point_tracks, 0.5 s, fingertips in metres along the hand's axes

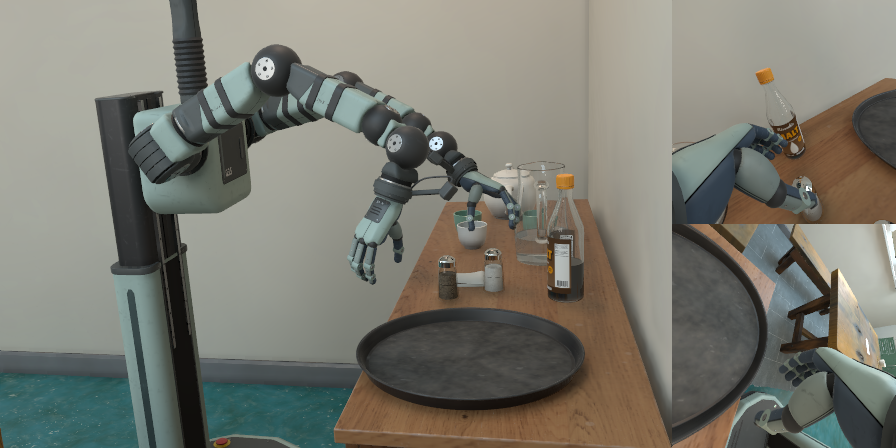R 80 71 1222, 15 83 54, -72 46 -52, 54, tips 12 6 105, 18 73 105, 3 73 105, -11 73 102. L 304 0 1433, -1 96 -28, -95 8 29, 64, tips 13 -1 105, 18 -78 106, 3 -78 105, -10 -78 102. Camera 1295, -8 -97 -23
0: (374.6, 205.2, 1.157)
1: (398.0, 255.0, 1.241)
2: (367.5, 277.0, 1.203)
3 thumb: (0.012, 0.006, 0.105)
4 index: (0.018, 0.073, 0.105)
5 middle: (0.003, 0.073, 0.105)
6 ring: (-0.011, 0.073, 0.102)
10: (487.4, 165.4, 1.468)
11: (468.9, 224.7, 1.446)
12: (512.6, 221.2, 1.421)
13 thumb: (0.013, -0.001, 0.105)
14 index: (0.018, -0.078, 0.106)
15 middle: (0.003, -0.078, 0.105)
16 ring: (-0.010, -0.078, 0.102)

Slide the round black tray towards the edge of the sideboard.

0: (346.4, 244.4, 1.153)
1: (377.1, 311.1, 1.189)
2: (332.0, 318.5, 1.181)
3 thumb: (0.013, 0.006, 0.104)
4 index: (0.018, 0.072, 0.105)
10: (487.3, 165.4, 1.467)
11: (468.8, 224.7, 1.446)
12: (512.7, 221.2, 1.421)
15 middle: (0.003, -0.077, 0.105)
